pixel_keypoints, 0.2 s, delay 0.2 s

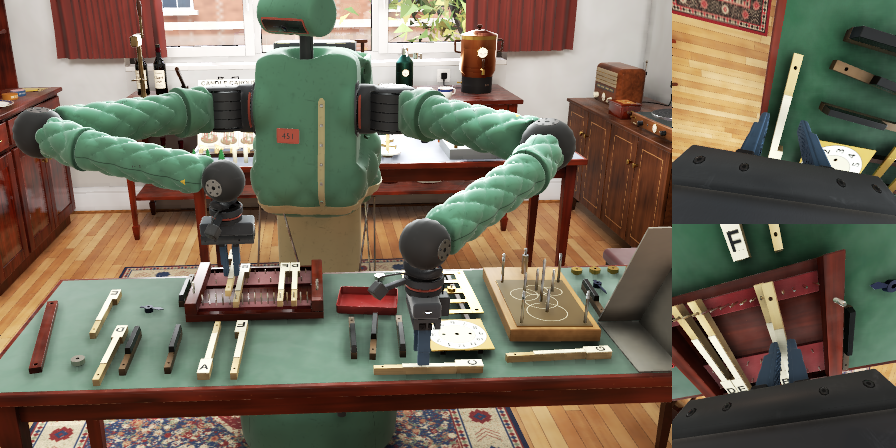R -228 99 1520, 1 90 43, -100 3 -2, 11. L 154 230 1258, 1 94 34, -2 -34 94, 40. Base. Camera 1490, -1 -94 -34

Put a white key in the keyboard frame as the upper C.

R391498502399571502391572502 L586598500 B500500500
